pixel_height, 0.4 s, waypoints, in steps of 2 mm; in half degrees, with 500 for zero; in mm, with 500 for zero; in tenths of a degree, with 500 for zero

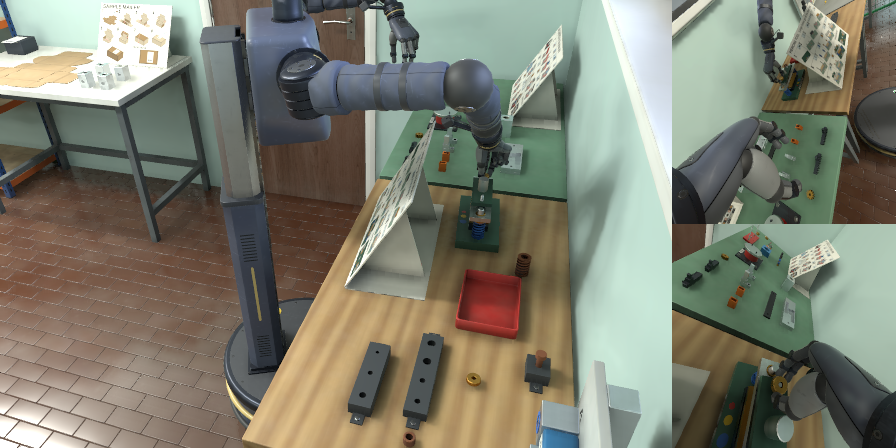R 375 739 1298, 0 100 0, 53 0 85, 21, tips 15 27 124, 23 64 125, 6 63 124, -10 40 64, -21 39 58. L 188 579 1769, 0 100 0, -45 0 89, 57, tips 15 -11 124, 24 -82 125, 6 -83 126, -10 -40 66, -21 -40 59. Base. Camera 1672, -2 56 83, 100 4 0

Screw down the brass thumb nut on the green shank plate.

R483173467500535500485t502517495i499494498m499493498r500500495l501501497 L399061547500500500501t500500500i500500500m500500500r500500500l500500500 B500500500
